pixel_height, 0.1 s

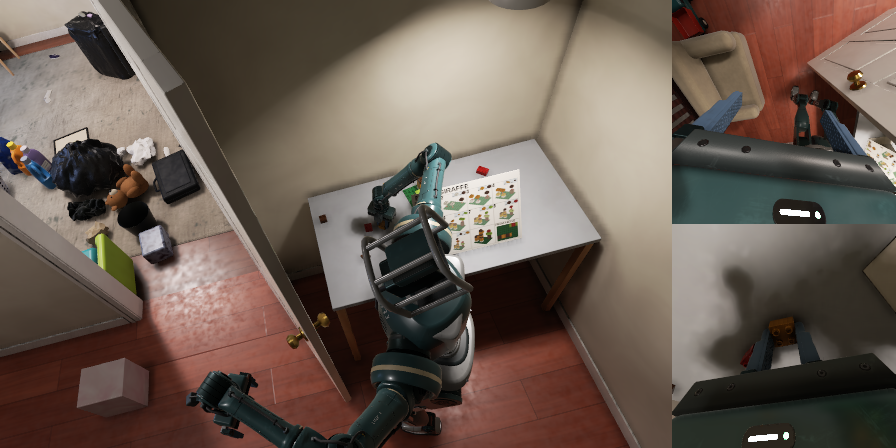R -28 1605 1058, 0 100 0, 88 0 -47, 30. L -395 1134 224, 0 100 0, 20 0 98, 110. Base. Camera 1625, -12 82 55, 99 14 0

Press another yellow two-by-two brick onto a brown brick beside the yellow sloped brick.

R382223018500500500470 L245408491 B500500500
